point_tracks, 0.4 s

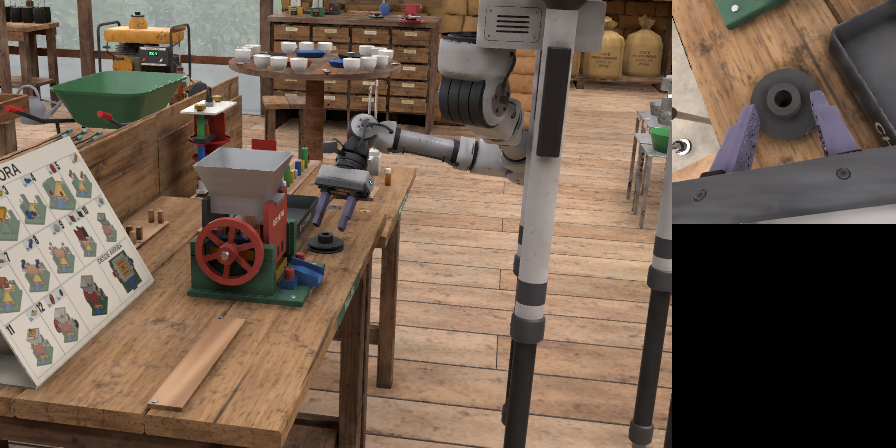R -13 -3 1828, -32 88 -35, -90 -16 41, 46. Base. Camera 1399, 2 -95 -30
0: (347.0, 171.7, 1.870)
1: (343.4, 224.1, 1.814)
2: (314.8, 219.0, 1.842)
base: (0.000, 0.000, 0.000)

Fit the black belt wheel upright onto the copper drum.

0: (343.4, 182.0, 1.861)
1: (339.8, 235.0, 1.805)
2: (311.0, 229.7, 1.832)
